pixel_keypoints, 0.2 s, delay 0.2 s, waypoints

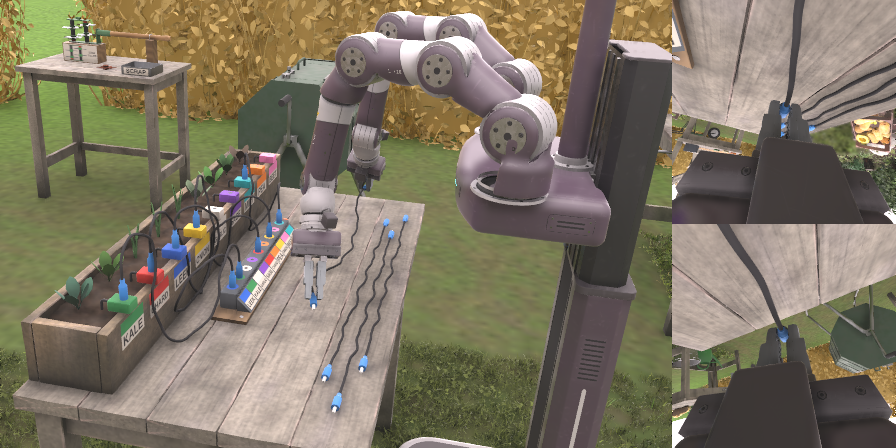R 84 -112 1944, 3 51 86, -92 -31 22, 12. L -43 136 1351, -4 98 -18, 99 6 12, 12. Base. Camera 716, 5 -92 -39

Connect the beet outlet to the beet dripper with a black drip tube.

R524375495522422492516416492 L477471496480561517467560514 B500500500
